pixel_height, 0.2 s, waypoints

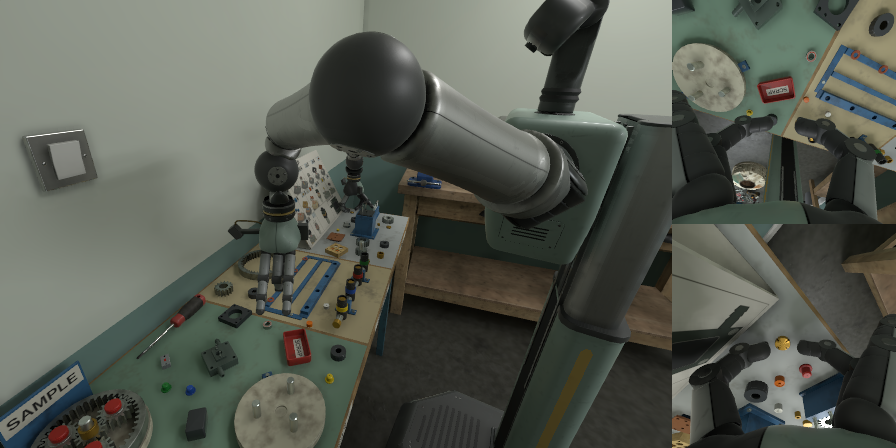R 89 546 1334, 1 100 1, 83 -1 56, 28, tips 0 -24 129, 23 102 130, 0 22 130, -23 102 130. L -98 382 541, 1 100 -1, 1 1 100, 22, tips 0 21 129, 23 -102 129, 0 -19 131, -23 -102 130. Base. Camera 553, 1 42 91, 100 -3 0

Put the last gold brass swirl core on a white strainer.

R351211005500500500499t500501500i500501499m500500500r500501499 L282281171t500500500i500500500m500500500r500500500 B500500500
